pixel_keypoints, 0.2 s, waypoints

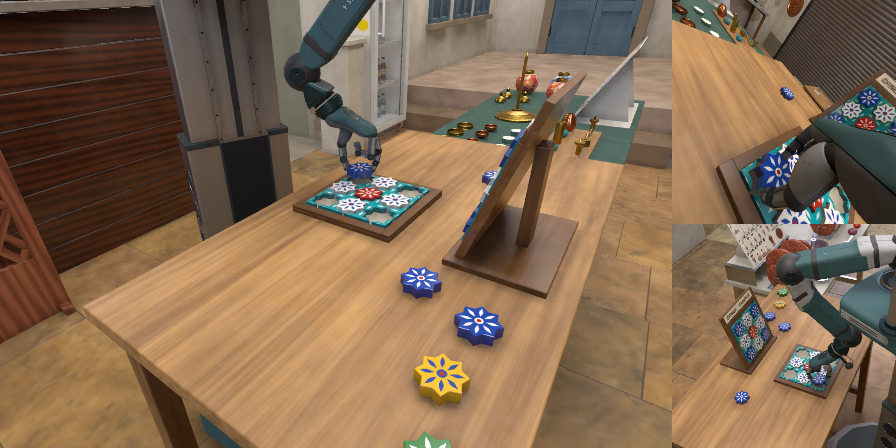R 56 -134 922, 6 86 50, 97 7 -24, 29, tips 15 16 124, 14 76 125, 7 44 67. Base. Camera 392, -4 -87 -49

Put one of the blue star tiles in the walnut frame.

R522341507516418505531419508t500505499i501495500m500500500 B500500501
